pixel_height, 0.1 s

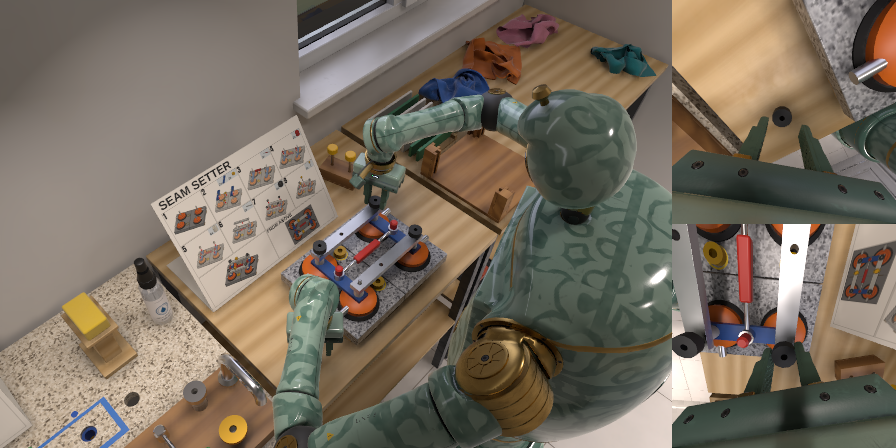R 115 970 884, 0 100 0, -90 0 43, 29. L -21 1063 537, 1 100 0, 100 -1 2, 43. Base. Camera 1123, 2 77 64, 100 -2 0

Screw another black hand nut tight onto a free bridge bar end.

R375200152500555500495 L315349061 B500500500
